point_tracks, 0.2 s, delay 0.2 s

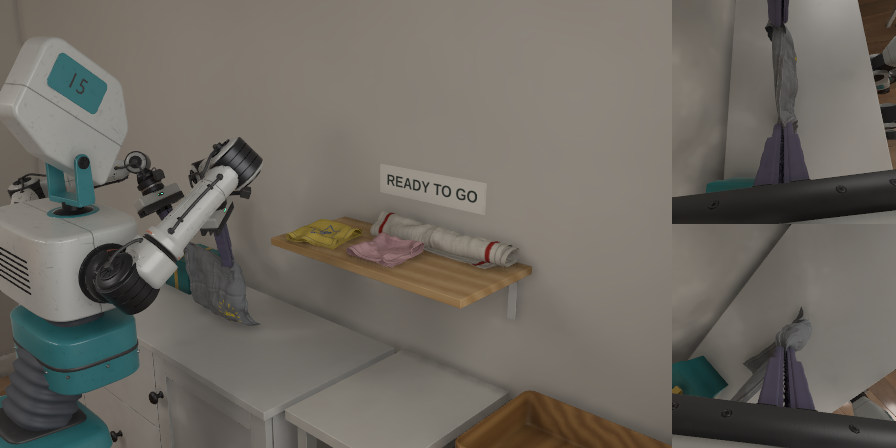R -278 93 1805, 12 84 53, -16 54 -82, 3. L -420 58 1940, 48 87 5, -63 38 -68, 2. Base. Camera 839, -1 -96 -29
0: (217.3, 220.0, 1.741)
1: (228.2, 256.6, 1.815)
2: (225.7, 261.8, 1.796)
10: (161.8, 205.9, 1.935)
11: (180.1, 245.5, 1.933)
12: (186.3, 242.3, 1.948)
base: (0.000, 0.000, 0.000)

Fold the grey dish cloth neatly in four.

0: (207.6, 236.9, 1.728)
1: (216.6, 274.4, 1.798)
2: (213.7, 279.9, 1.777)
10: (151.4, 221.0, 1.920)
11: (167.2, 261.9, 1.914)
12: (174.3, 258.7, 1.931)
